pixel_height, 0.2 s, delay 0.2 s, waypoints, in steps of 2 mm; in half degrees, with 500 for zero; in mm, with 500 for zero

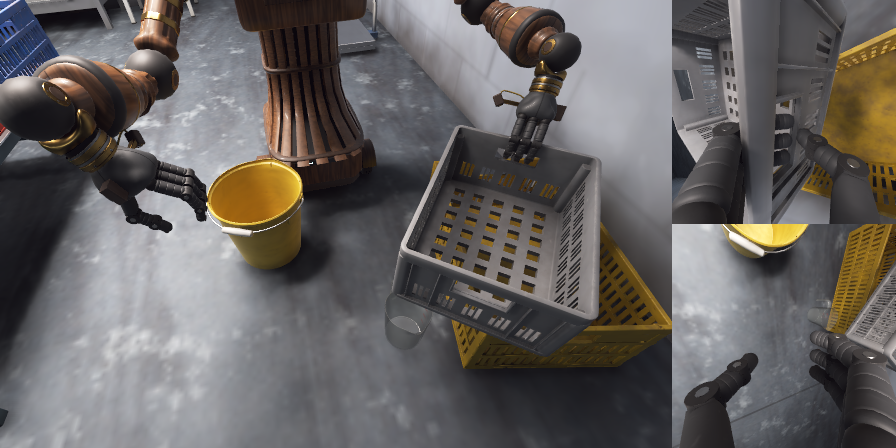R -287 409 403, 39 92 9, 89 -40 20, 60, tips 0 -40 145, 23 38 147, 0 38 147, -23 37 146. L 395 496 634, -30 80 -52, 35 60 72, 4, tips 0 23 144, 23 1 134, 0 1 134, -23 1 134. Camera 915, -3 74 67, 100 5 0

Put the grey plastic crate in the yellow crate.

R180214253499500500499t500500500i500500500m500500500r500499500 L530146209495470504496t500484496i500505497m500505497r500505497
